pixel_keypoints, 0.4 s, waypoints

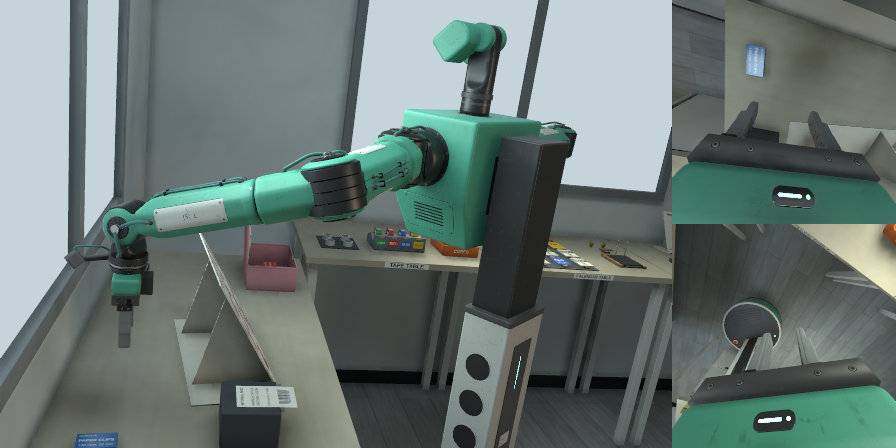R 332 -115 2145, -11 96 25, 67 -11 73, 36. L -388 196 1203, -12 96 27, -24 -29 93, 74. Base. Camera 737, 12 -96 -26

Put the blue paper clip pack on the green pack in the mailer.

R605393500594447500604445500 L259691447260762450255806446 B500500500
